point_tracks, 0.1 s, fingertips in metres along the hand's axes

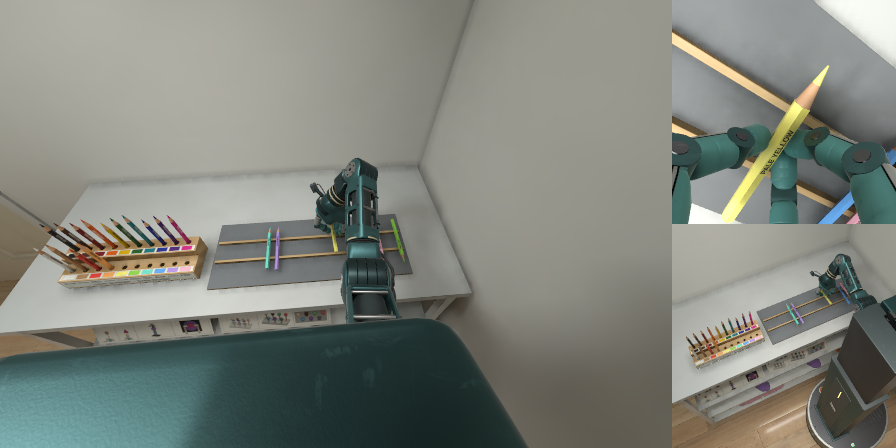R -4 16 805, 3 54 84, 99 -15 6, 8, tips 0 -19 151, 7 4 152, -8 4 152. Base. Head 85 52. Camera 717, 0 -62 -79
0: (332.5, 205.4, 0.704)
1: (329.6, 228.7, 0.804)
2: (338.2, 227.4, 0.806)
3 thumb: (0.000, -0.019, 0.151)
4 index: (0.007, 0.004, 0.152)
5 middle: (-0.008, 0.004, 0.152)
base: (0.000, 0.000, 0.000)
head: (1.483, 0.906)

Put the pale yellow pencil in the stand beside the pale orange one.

0: (319.9, 209.9, 0.687)
1: (311.6, 226.7, 0.793)
2: (317.9, 226.1, 0.798)
3 thumb: (0.000, -0.014, 0.150)
4 index: (0.004, 0.003, 0.150)
5 middle: (-0.005, 0.003, 0.150)
head: (1.481, 0.907)
